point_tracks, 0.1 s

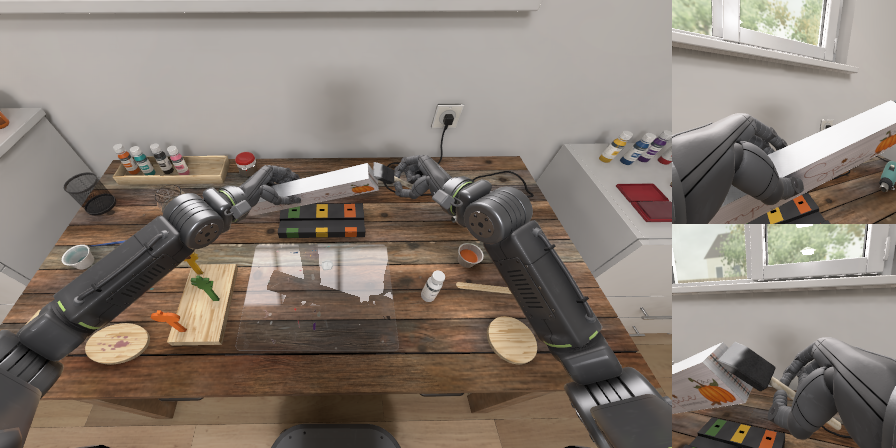R 114 -84 583, -71 14 69, 10 -95 30, 0, tips 15 29 90, 16 45 91, 5 38 52, -8 36 47, -18 35 43. L -81 -67 601, 79 19 59, 0 95 -31, 16, tips 12 -21 105, 17 -57 106, 4 -42 103, -10 -45 102, -24 -48 92. Base. Head 0 52. Camera 1439, 0 -62 -79
0: (453.9, 162.7, 0.500)
1: (393.2, 184.9, 0.580)
2: (393.6, 175.5, 0.586)
3: (0.015, 0.029, 0.090)
4: (0.016, 0.045, 0.091)
5: (0.005, 0.038, 0.052)
6: (-0.008, 0.036, 0.047)
7: (-0.018, 0.035, 0.043)
10: (236.3, 172.6, 0.530)
11: (294.6, 198.1, 0.595)
12: (295.2, 181.5, 0.607)
13: (0.012, -0.021, 0.105)
14: (0.017, -0.057, 0.106)
15: (0.004, -0.042, 0.103)
16: (-0.010, -0.045, 0.102)
17: (-0.024, -0.048, 0.092)
base: (0.000, 0.000, 0.000)
head: (0.001, 0.901)

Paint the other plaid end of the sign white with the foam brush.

0: (444.5, 159.7, 0.485)
1: (383.4, 182.3, 0.565)
2: (383.9, 172.8, 0.571)
3: (0.015, 0.034, 0.088)
4: (0.017, 0.041, 0.089)
10: (236.2, 172.5, 0.530)
11: (294.6, 194.5, 0.598)
12: (295.0, 184.7, 0.604)
13: (0.014, -0.035, 0.101)
14: (0.017, -0.047, 0.103)
